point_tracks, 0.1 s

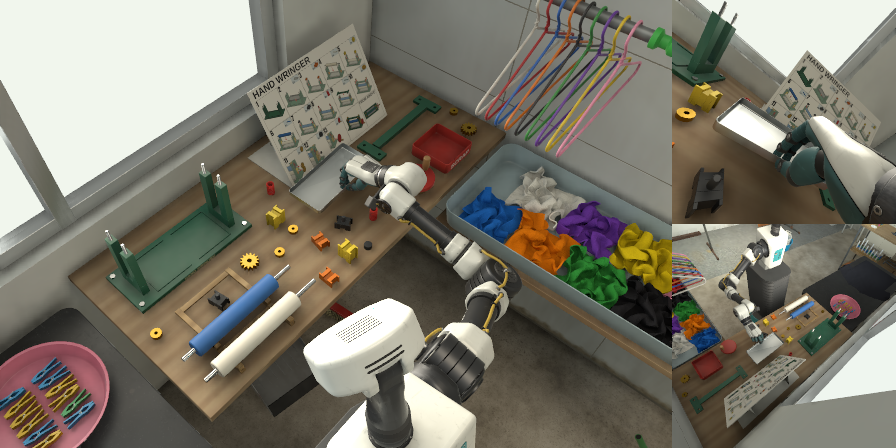R 31 -104 1595, -31 35 89, -68 -74 5, 0, tips 15 42 123, 24 52 126, 6 54 125, -10 40 60, -21 40 54. Base. Camera 1255, 0 -62 -78
0: (362.4, 164.9, 1.489)
1: (349.2, 187.0, 1.594)
2: (344.1, 181.6, 1.595)
3: (0.015, 0.042, 0.123)
4: (0.024, 0.052, 0.126)
5: (0.006, 0.054, 0.125)
6: (-0.010, 0.040, 0.060)
7: (-0.021, 0.040, 0.054)
base: (0.000, 0.000, 0.000)

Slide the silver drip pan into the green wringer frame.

0: (362.5, 164.0, 1.486)
1: (349.1, 186.2, 1.591)
2: (344.1, 180.7, 1.592)
3: (0.021, 0.077, 0.102)
4: (0.018, 0.031, 0.115)
5: (0.005, 0.035, 0.114)
6: (-0.010, 0.040, 0.058)
7: (-0.021, 0.041, 0.052)
